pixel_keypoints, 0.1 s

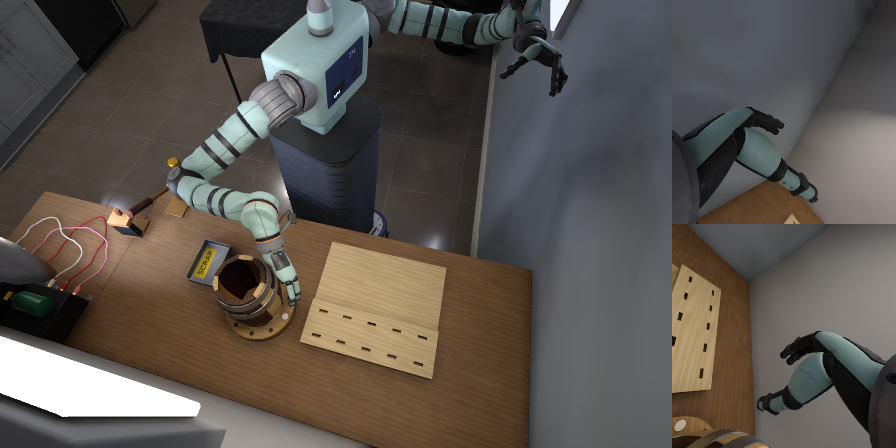R -117 155 848, -8 70 71, 52 63 -57, 59, tips 12 3 105, 18 75 105, 3 75 105. L 390 -289 717, -57 80 -15, -76 -45 47, 81, tips 13 10 103, 18 -89 104, 3 -89 105. Base. Camera 1115, -5 -48 -88

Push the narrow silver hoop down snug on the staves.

R455547497448575500464615495t500500500i500500500m500500500 L719221500666275500716295500 B500500500
